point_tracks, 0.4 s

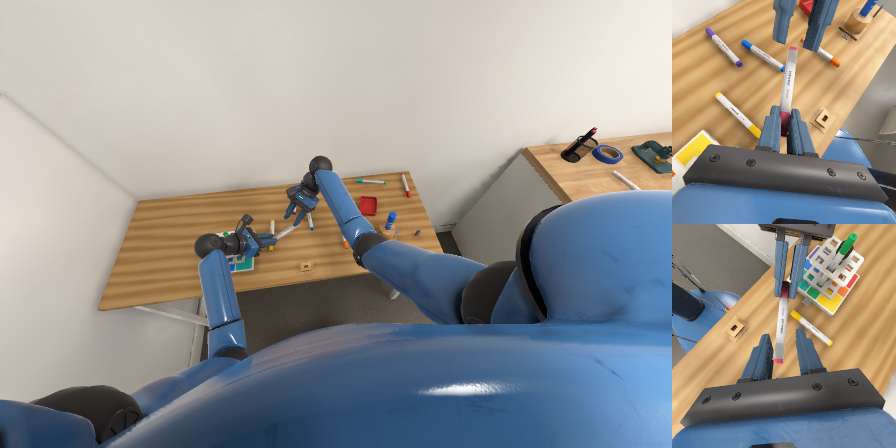R -160 -18 823, -50 73 47, -79 -61 10, 34. L -236 57 819, 53 -3 85, 65 65 -39, 15. Base. Camera 872, 0 -52 -86
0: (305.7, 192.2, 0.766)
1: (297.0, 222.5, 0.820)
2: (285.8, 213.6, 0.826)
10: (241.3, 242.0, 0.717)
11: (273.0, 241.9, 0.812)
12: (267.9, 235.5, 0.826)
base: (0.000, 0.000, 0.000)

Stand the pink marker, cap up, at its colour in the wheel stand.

0: (304.9, 192.6, 0.754)
1: (300.6, 217.7, 0.841)
2: (286.6, 214.0, 0.821)
10: (241.2, 242.0, 0.717)
11: (271.8, 240.5, 0.815)
12: (268.9, 236.8, 0.823)
